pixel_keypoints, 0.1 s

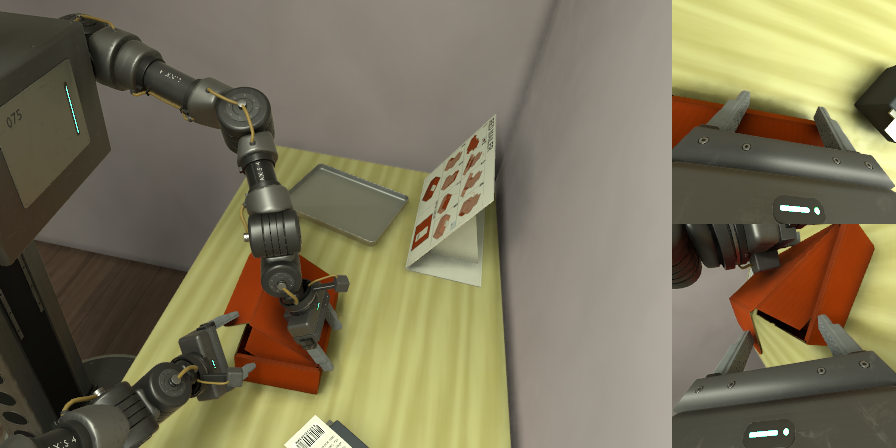R -179 219 954, 41 -16 90, 30 95 4, 90. L -9 238 1023, 43 75 51, -17 62 -76, 90. Base. Camera 917, 8 -76 -64

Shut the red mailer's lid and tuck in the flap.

R363722512397641508422716496 L467617500489712500499645500 B500500500
